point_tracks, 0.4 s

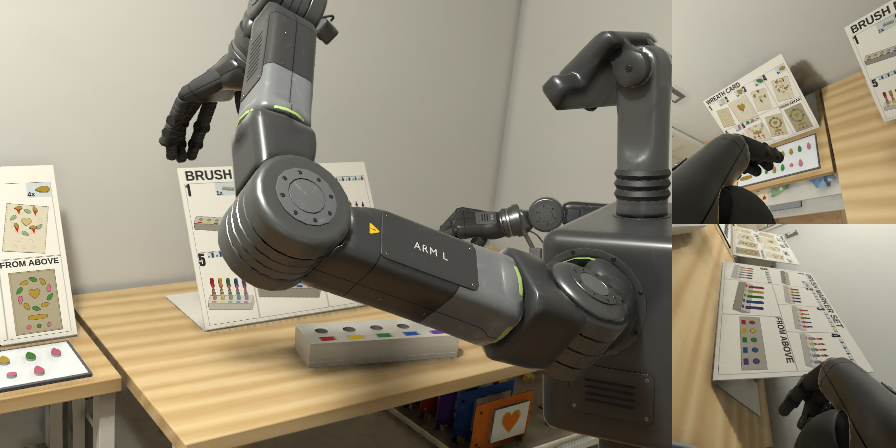R 223 62 1610, -53 58 62, -85 -41 -34, 18, tips 15 24 124, 15 71 125, 6 43 74, -10 40 66, -22 39 60. L -146 -83 987, -8 97 25, 81 21 -55, 96, tips 15 12 123, 21 -106 124, 4 -106 125, -13 -107 122, -28 -104 102. Base. Camera 543, 8 -97 -25
0: (480.0, 219.0, 1.536)
1: (450.1, 256.5, 1.617)
2: (435.3, 249.2, 1.604)
3: (0.015, 0.024, 0.124)
4: (0.015, 0.071, 0.125)
5: (0.006, 0.043, 0.074)
6: (-0.010, 0.040, 0.066)
7: (-0.022, 0.039, 0.060)
10: (224.1, 61.6, 0.958)
11: (254.5, 165.3, 0.956)
12: (187.6, 150.7, 1.019)
13: (0.015, 0.012, 0.123)
14: (0.021, -0.106, 0.124)
15: (0.004, -0.106, 0.125)
16: (-0.013, -0.107, 0.122)
17: (-0.028, -0.104, 0.102)
base: (0.000, 0.000, 0.000)

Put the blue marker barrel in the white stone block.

0: (476.1, 212.7, 1.567)
1: (456.0, 256.7, 1.642)
2: (440.1, 248.4, 1.640)
3: (0.015, 0.023, 0.124)
4: (0.015, 0.070, 0.125)
10: (224.0, 61.5, 0.958)
11: (254.4, 165.1, 0.956)
12: (187.6, 150.6, 1.019)
